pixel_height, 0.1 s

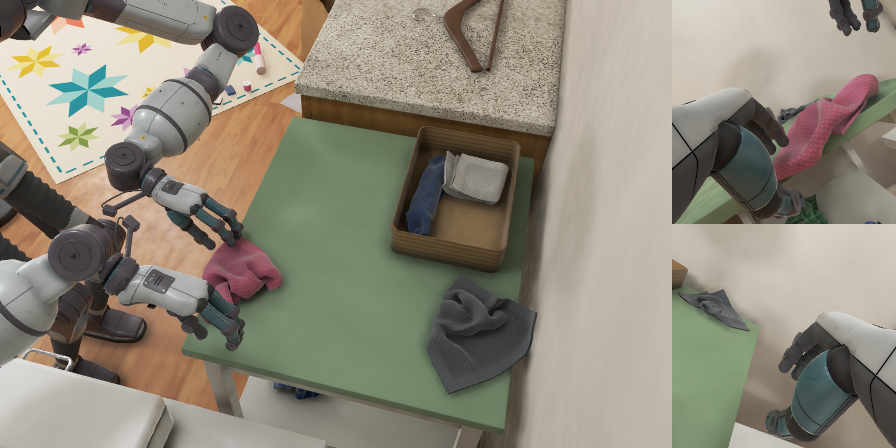R -207 950 578, 38 91 -14, 85 -41 -34, 55, tips 21 21 153, 30 96 154, 6 96 154. L -253 1071 877, 57 77 -28, -69 64 33, 62, tips 21 -17 153, 30 -99 155, 6 -99 155. Camera 1079, 0 76 65, 100 1 0

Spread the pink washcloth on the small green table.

R215331129500500500501t500500500i500499500m500499500 L222241003494500489502t500501500i500499500m500499500
